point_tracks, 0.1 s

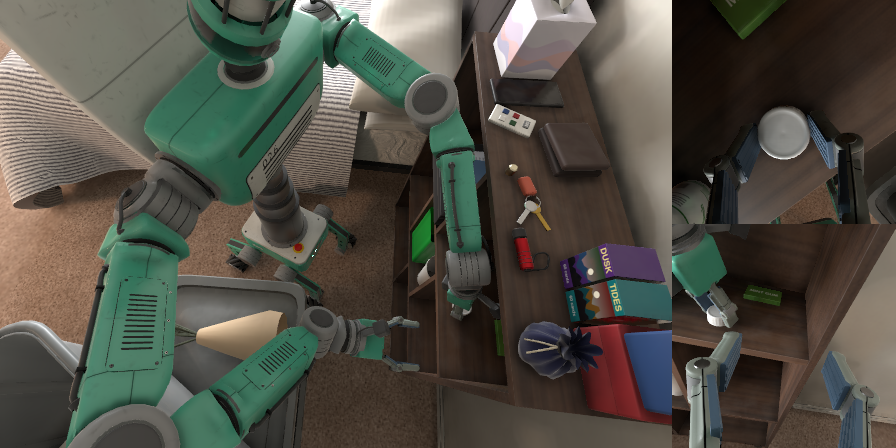R 164 259 639, 94 23 26, -11 91 -39, 70. L 322 209 761, 29 56 77, -56 75 -34, 43. Base. Camera 1582, 3 -39 -92
0: (360.4, 337.3, 0.608)
1: (411.9, 322.3, 0.657)
2: (411.6, 367.6, 0.622)
10: (463.9, 286.1, 0.668)
11: (456.4, 315.6, 0.750)
12: (466.7, 294.7, 0.771)
base: (0.000, 0.000, 0.000)

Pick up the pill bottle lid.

10: (461.8, 283.7, 0.664)
11: (455.4, 312.0, 0.748)
12: (464.2, 294.2, 0.766)
